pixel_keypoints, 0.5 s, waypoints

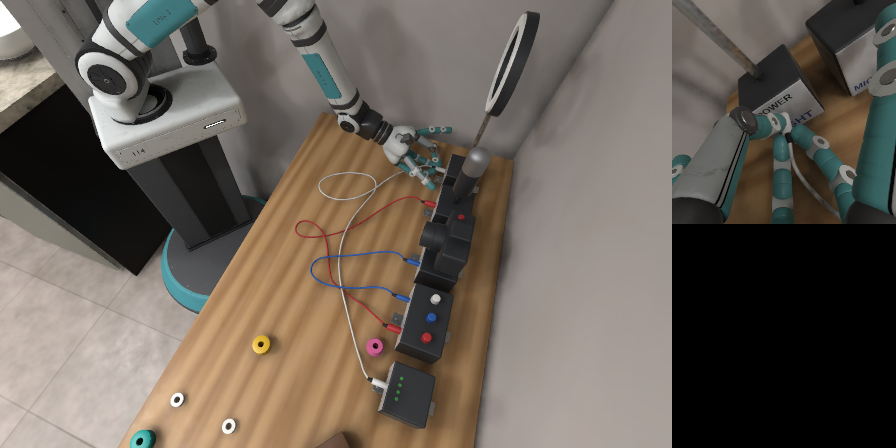R 262 -156 882, 87 48 14, -35 38 86, 11, tips 0 -10 145, 104 -34 137, 9 11 146, -11 11 146, -104 -34 136. Camera 719, -1 -53 -85

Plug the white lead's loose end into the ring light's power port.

R555368486599395476588410495t500488502i509497493m504507501r497508501l492498494
